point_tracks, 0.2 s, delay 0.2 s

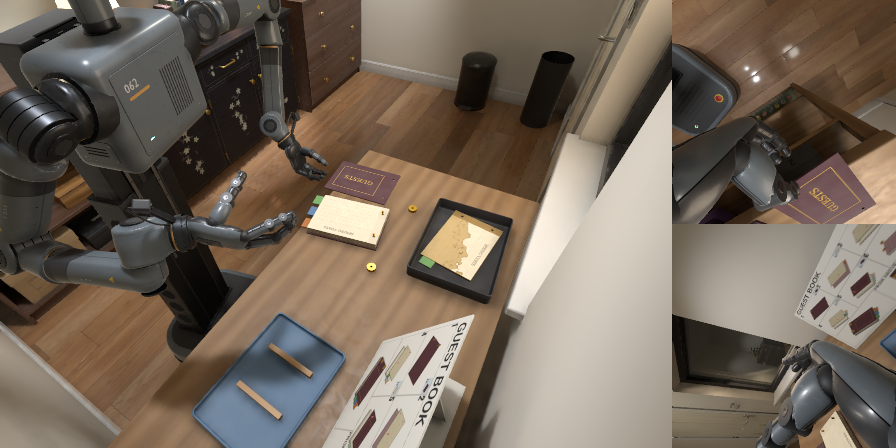R -127 -45 661, 65 -69 32, 75 64 -13, 96, tips 17 -13 122, 29 106 123, 6 107 125, -18 107 121. L -46 -189 1270, 89 43 -17, 15 -61 -78, 36, tips 16 -21 123, 26 -73 125, 6 -73 125, -13 -41 66. Camera 812, -5 -68 -73
0: (213.0, 245.9, 0.624)
1: (240.1, 177.2, 0.669)
2: (287.8, 218.5, 0.654)
3: (0.017, -0.013, 0.122)
4: (0.029, 0.106, 0.123)
5: (0.006, 0.107, 0.125)
6: (-0.018, 0.107, 0.121)
10: (291.1, 153.4, 1.289)
11: (322.6, 161.5, 1.248)
12: (320.6, 173.4, 1.291)
13: (0.016, -0.021, 0.123)
14: (0.026, -0.073, 0.125)
15: (0.006, -0.073, 0.125)
16: (-0.013, -0.041, 0.066)

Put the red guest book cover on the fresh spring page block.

0: (213.3, 246.0, 0.624)
1: (240.4, 177.2, 0.669)
2: (288.1, 218.6, 0.654)
10: (301.1, 160.8, 1.295)
11: (332.1, 165.3, 1.241)
12: (331.6, 178.0, 1.283)
13: (0.016, -0.020, 0.123)
14: (0.025, -0.073, 0.125)
